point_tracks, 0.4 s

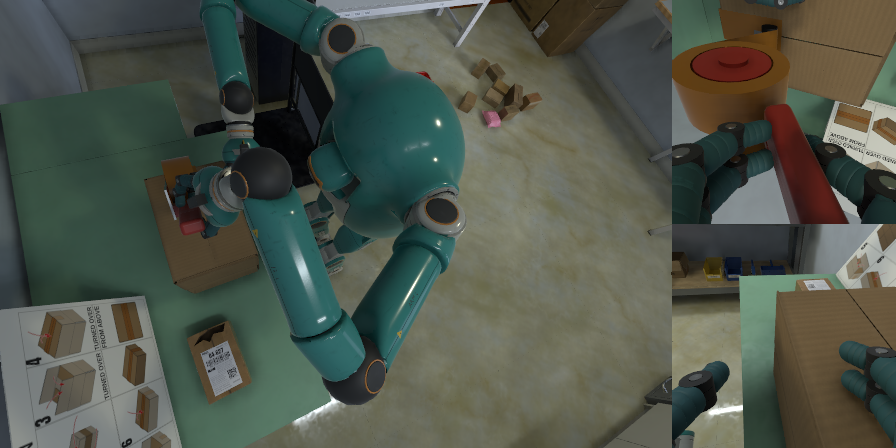R -212 -53 754, 5 98 19, -92 12 -37, 81, tips 0 -49 145, 12 48 147, -12 50 146. L -252 -27 546, -69 13 71, 29 95 11, 17, tips 0 19 147, 12 -16 145, -12 -13 144. Base. Camera 931, 21 -33 -92
0: (241.2, 149.6, 0.731)
1: (267.4, 199.1, 0.773)
2: (224.3, 202.9, 0.735)
3: (0.000, -0.049, 0.145)
4: (0.012, 0.048, 0.147)
5: (-0.012, 0.050, 0.146)
10: (219.8, 194.5, 0.461)
11: (193.2, 217.7, 0.548)
12: (186.1, 197.5, 0.544)
13: (0.000, 0.019, 0.147)
14: (0.012, -0.016, 0.145)
15: (-0.012, -0.013, 0.144)
base: (0.000, 0.000, 0.000)

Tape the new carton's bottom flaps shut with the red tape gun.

0: (240.8, 151.1, 0.735)
1: (267.0, 200.1, 0.777)
2: (224.8, 204.1, 0.742)
3: (0.000, -0.049, 0.146)
5: (-0.012, 0.046, 0.146)
10: (241.2, 259.8, 0.460)
11: (207.7, 261.7, 0.546)
12: (203.5, 250.2, 0.541)
13: (0.000, -0.010, 0.131)
14: (0.012, 0.005, 0.139)
15: (-0.012, 0.003, 0.138)
